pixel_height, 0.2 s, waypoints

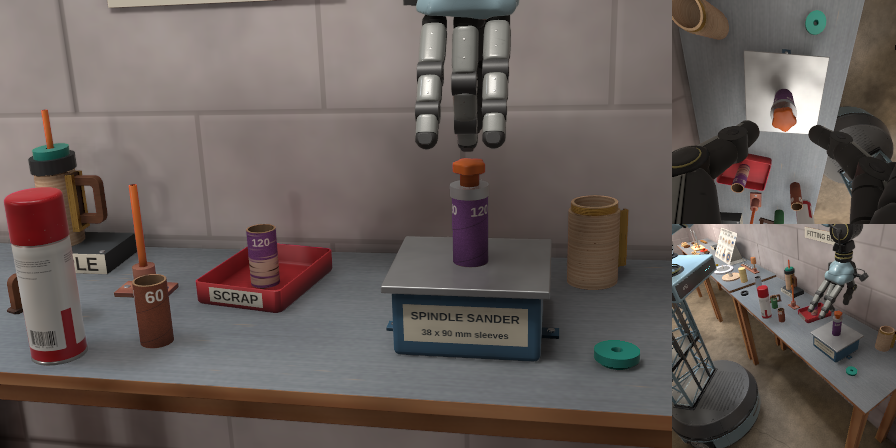R 129 185 909, 0 100 0, -21 0 -98, 54, tips 0 -40 176, 30 124 157, 0 38 178, -30 124 158. Base. Camera 424, -2 30 95, 100 6 0

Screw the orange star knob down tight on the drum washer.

R468078283500501500501t500500500i500500500m500501500r500500500 B501500500
